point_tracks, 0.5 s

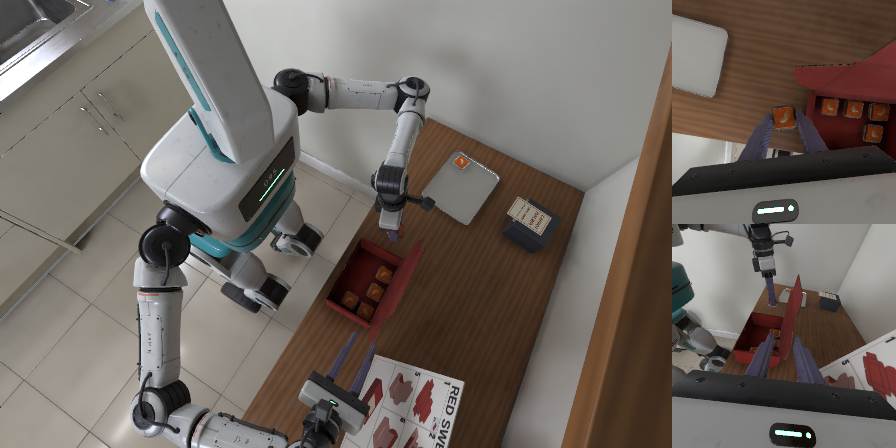R 59 269 766, 45 -54 71, 86 46 -19, 36. L 171 14 977, 20 42 88, -25 89 -37, 44. Base. Camera 1785, 4 -39 -92
0: (337.4, 391.9, 0.681)
1: (350.3, 337.2, 0.772)
2: (372.6, 350.6, 0.761)
10: (393.1, 208.5, 0.871)
11: (393.1, 238.3, 0.965)
12: (397.3, 218.0, 0.989)
base: (0.000, 0.000, 0.000)

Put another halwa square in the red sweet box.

0: (337.3, 391.9, 0.681)
1: (350.2, 337.1, 0.771)
2: (372.5, 350.6, 0.760)
10: (365.5, 235.4, 0.856)
11: (364.7, 263.7, 0.949)
12: (375.0, 245.4, 0.970)
